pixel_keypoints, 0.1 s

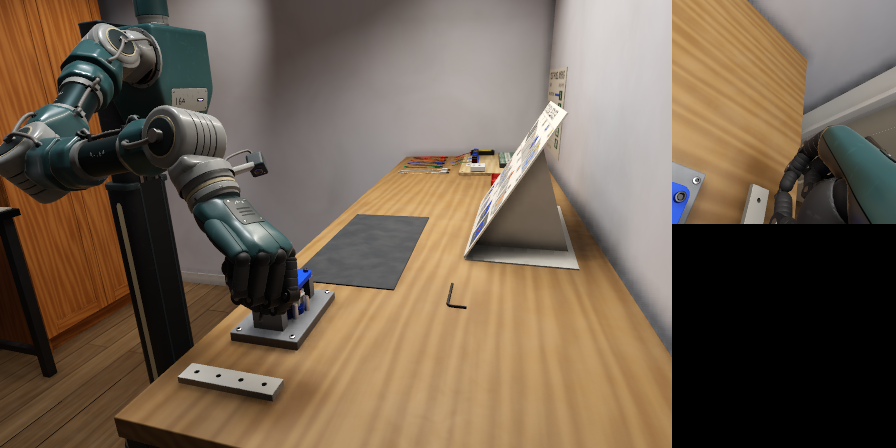R -85 105 484, -3 99 15, 84 11 -53, 0, tips 17 38 106, 19 53 107, 7 45 63, -10 42 56, -22 41 51. Base. Camera 318, -6 -95 -30

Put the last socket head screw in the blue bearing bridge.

R428456569425600572439604578t501507497i501493496m500500500r500500500l501499501 B500500500
